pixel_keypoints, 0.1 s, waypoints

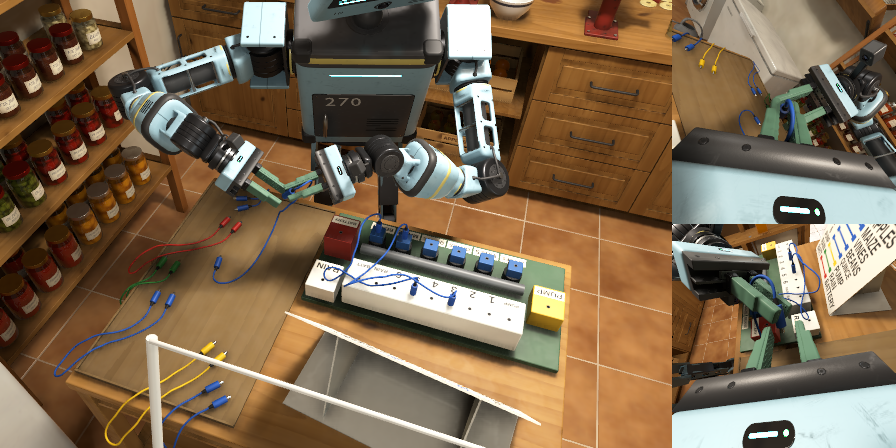R -121 -61 1141, 80 56 19, -32 69 -65, 31. L -92 -67 1125, -92 37 -10, -38 -92 10, 13. Base. Camera 1023, 1 -68 -73

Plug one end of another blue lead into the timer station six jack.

R375401502427440501418462501 L521415489466439489469452490 B500500500
